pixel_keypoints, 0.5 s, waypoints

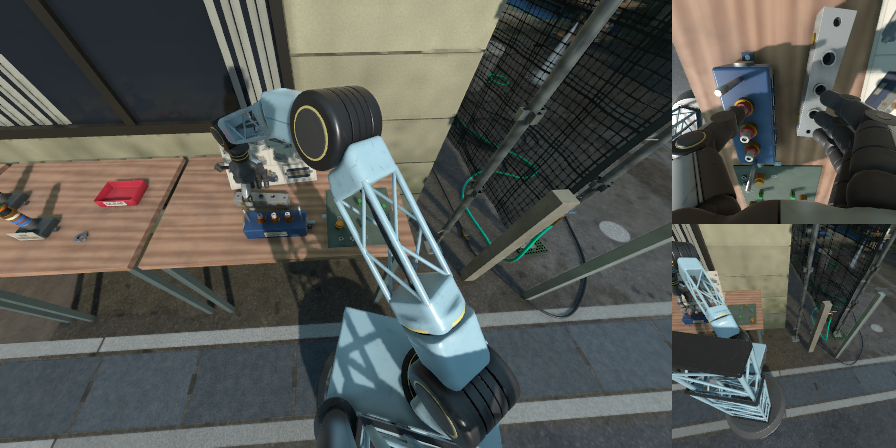R -321 -120 899, 0 58 81, 0 -81 58, 96, tips 0 -66 176, 30 55 178, 0 53 178, -30 56 178. Base. Camera 1625, 0 -57 -82

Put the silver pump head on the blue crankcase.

R412411565418456570424435548t500518500i500487500m500490500r500486500
